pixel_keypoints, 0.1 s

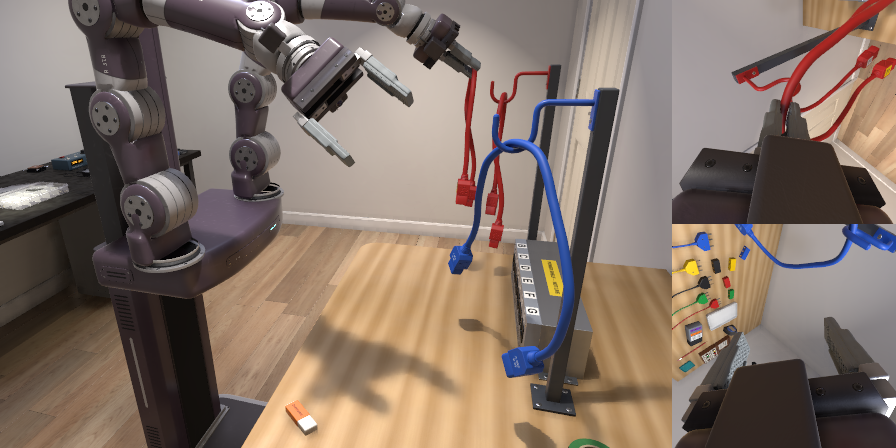R 46 -122 569, 66 66 -35, 70 -71 -3, 94. L 295 -340 1001, 84 51 19, -48 53 70, 10. Base. Camera 540, -3 -93 -37

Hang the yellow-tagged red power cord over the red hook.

R474272500 L606225489647277489653266495 B500500500
